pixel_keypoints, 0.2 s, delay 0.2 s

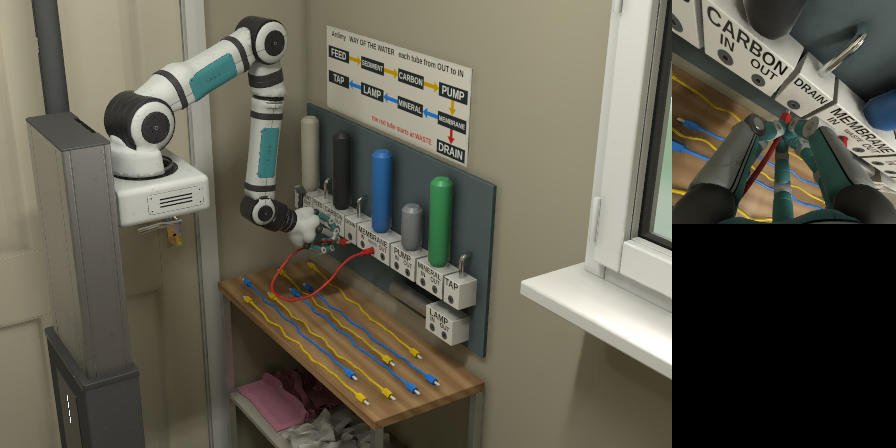R -6 38 2418, 73 30 62, 37 58 -72, 3, tips 0 -6 144, 5 1 142, 0 9 144, -10 9 147, -9 -9 146. Base. Camera 1956, -1 -93 -38

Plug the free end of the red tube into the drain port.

R461499501492510505500529496t500523481i471506472m484468467r527469462l535520464 B500500500
